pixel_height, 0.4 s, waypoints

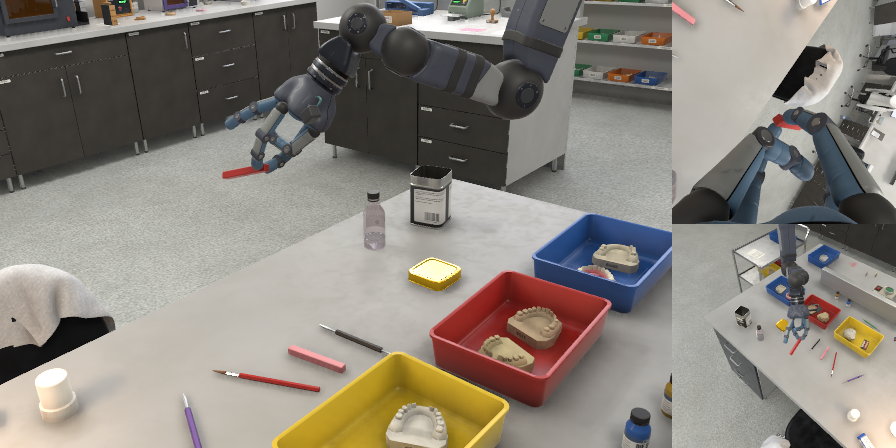R -129 334 988, -64 76 -9, -60 -42 68, 54, tips 0 28 101, 12 -2 148, 0 98 141, -13 -2 148. Camera 600, -2 41 91, 100 5 0

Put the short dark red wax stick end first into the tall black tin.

R308148259463557498501t500499499i495500497m500501500r506500497
